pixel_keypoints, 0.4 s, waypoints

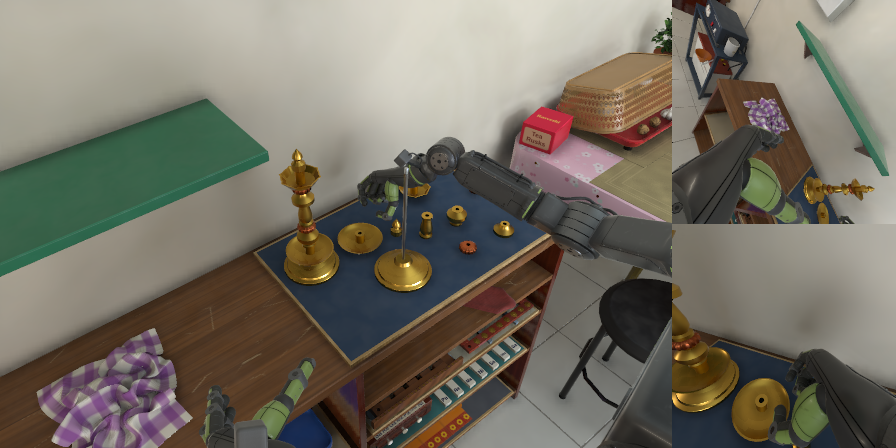R 78 -25 1176, -37 86 36, -59 -52 62, 21, tips 16 21 107, 17 72 108, 6 44 75, -10 40 66, -21 39 60. L -84 178 577, 8 -47 88, 88 -38 -28, 96, tips 15 12 123, 21 -106 124, 4 -106 125, -13 -107 122, -28 -104 102. Base. Camera 841, -6 -75 -66

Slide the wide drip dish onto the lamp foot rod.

R547437512532513512522501508t500500500i500500500m500500500r500500500l500500500 L397871500469713500382758500 B500500500
